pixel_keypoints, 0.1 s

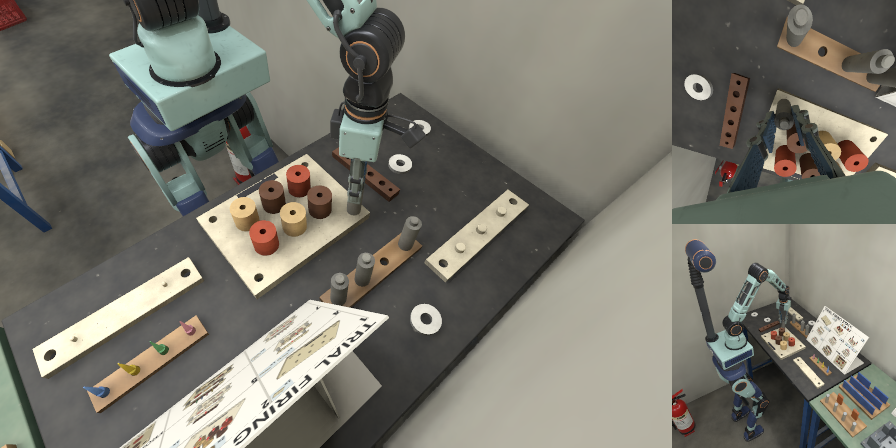R 40 -72 672, -2 54 84, -21 82 -53, 28. Base. Camera 628, 3 -54 -84

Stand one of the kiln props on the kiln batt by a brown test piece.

R525378506521439494518451516 B500500500
